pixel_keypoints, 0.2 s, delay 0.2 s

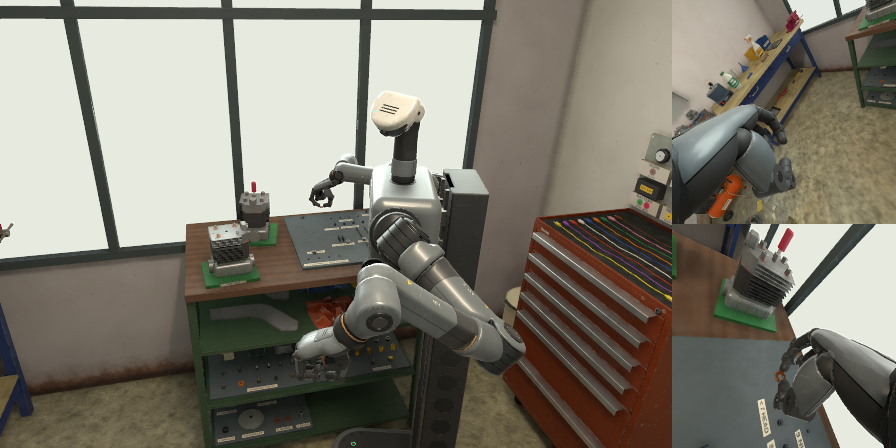R -59 -71 2090, 0 90 44, -88 -21 42, 3, tips 17 31 107, 25 58 109, 6 44 65, -13 41 59. L -31 291 955, -2 90 43, 97 12 -22, 10, tips 18 -28 107, 26 -65 109, 6 -44 75, -13 -40 67. Camera 957, 2 -90 -43

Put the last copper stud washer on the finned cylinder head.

R466431452467474455464473452t501504498i500497498m500500500r500500500 L483651500491730500473725501t500500500i500500500m500500500r500500500
